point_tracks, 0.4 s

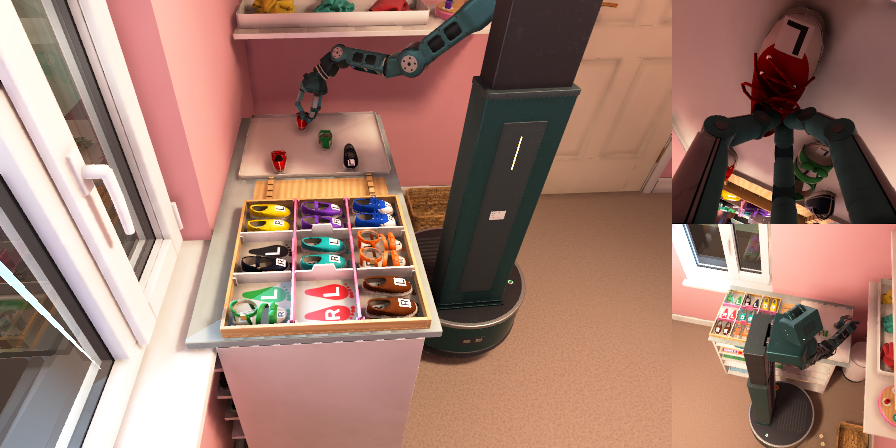R -102 -384 1550, -23 90 37, 96 26 -5, 1, tips 0 -12 152, 7 4 152, -6 3 152. Base. Camera 758, -1 -76 -65
0: (313.7, 83.6, 1.505)
1: (304.1, 116.6, 1.550)
2: (309.6, 118.1, 1.549)
3: (0.000, -0.012, 0.152)
4: (0.007, 0.004, 0.152)
5: (-0.006, 0.003, 0.152)
base: (0.000, 0.000, 0.000)

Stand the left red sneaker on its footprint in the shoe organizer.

0: (313.3, 72.0, 1.478)
1: (298.9, 104.8, 1.524)
2: (313.8, 108.7, 1.521)
3: (0.000, 0.017, 0.132)
4: (-0.026, -0.016, 0.120)
5: (0.026, -0.015, 0.121)
